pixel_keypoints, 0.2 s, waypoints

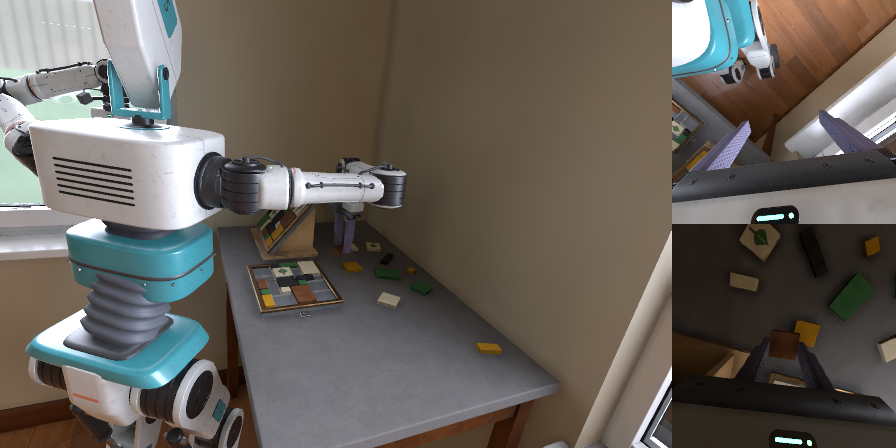R 21 71 1195, -8 93 36, 48 35 -80, 51. L -602 -151 1032, -9 93 35, -97 -17 19, 128. Base. Camera 548, 9 -93 -35

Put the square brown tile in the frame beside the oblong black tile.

R507488451499536450508548453 L283355500266414500311425500 B500500500
